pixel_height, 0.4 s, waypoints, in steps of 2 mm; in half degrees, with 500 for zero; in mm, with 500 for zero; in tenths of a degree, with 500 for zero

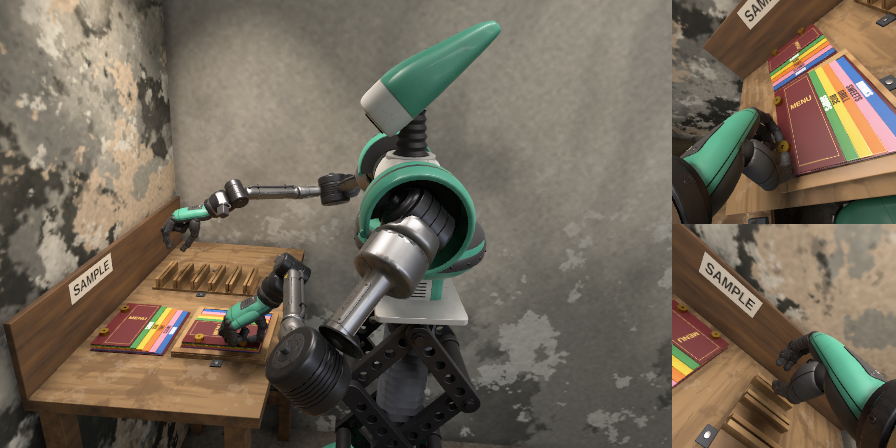R -413 501 1108, -33 94 -5, -93 -34 -13, 21, tips 15 29 125, 24 65 125, 6 65 125, -10 40 66, -21 39 60. L -175 612 826, -1 100 0, 99 1 16, 7, tips 17 -31 106, 18 -63 108, 7 -44 74, -10 -40 66, -22 -39 60. Base. Camera 1500, 2 35 94, 100 -6 0

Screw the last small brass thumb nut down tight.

R176244499500500500501t500500500i500500500m500500500r500500500l500500500 L242344443500522500493t502483490i503517489m500500495r500500495l501499496 B500500500
